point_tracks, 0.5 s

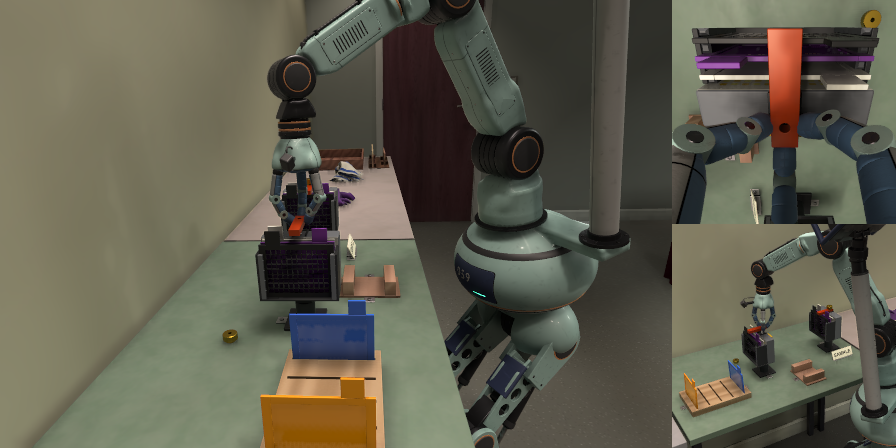R -69 -15 819, 4 96 27, -82 -12 56, 17, tips 0 -17 146, 15 10 146, -12 7 145. Base. Camera 1222, -4 -95 -31
0: (295.2, 152.3, 0.787)
1: (306.9, 216.0, 0.809)
2: (292.1, 213.9, 0.829)
3: (0.000, -0.017, 0.146)
4: (0.015, 0.010, 0.146)
5: (-0.012, 0.007, 0.145)
base: (0.000, 0.000, 0.000)

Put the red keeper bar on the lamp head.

0: (295.8, 159.5, 0.791)
1: (304.3, 222.3, 0.817)
2: (295.6, 221.0, 0.829)
3: (0.000, -0.007, 0.141)
4: (0.002, 0.000, 0.138)
5: (-0.002, 0.003, 0.140)
